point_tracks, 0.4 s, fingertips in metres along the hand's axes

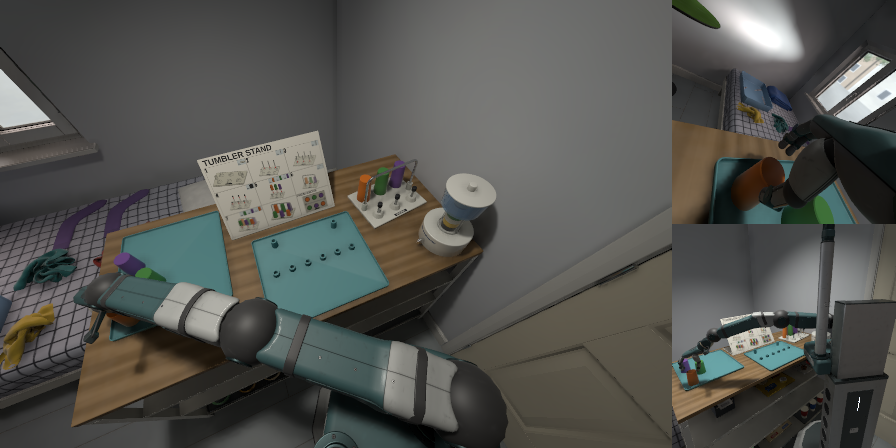R -617 229 666, -18 56 81, -94 -33 2, 60, tips 15 10 124, 24 84 125, 6 84 125. Base. Camera 765, 0 -61 -79
0: (80.4, 292.4, 0.569)
1: (123.0, 311.6, 0.665)
2: (96.0, 301.8, 0.666)
3 thumb: (0.015, 0.010, 0.124)
4 index: (0.024, 0.084, 0.125)
5 middle: (0.006, 0.084, 0.125)
base: (0.000, 0.000, 0.000)

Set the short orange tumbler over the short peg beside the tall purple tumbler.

0: (90.0, 296.3, 0.591)
1: (129.8, 314.4, 0.688)
2: (103.5, 304.9, 0.689)
3 thumb: (0.015, 0.009, 0.124)
